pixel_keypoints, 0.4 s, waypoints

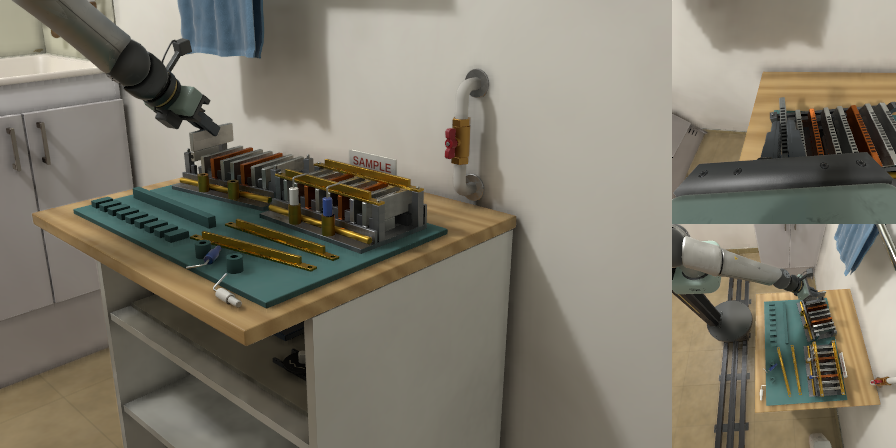R -240 -182 1378, 49 39 78, 79 19 -58, 8. Base. Camera 400, -2 -94 -34

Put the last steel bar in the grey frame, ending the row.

R333313502371362500378363503 B500500500
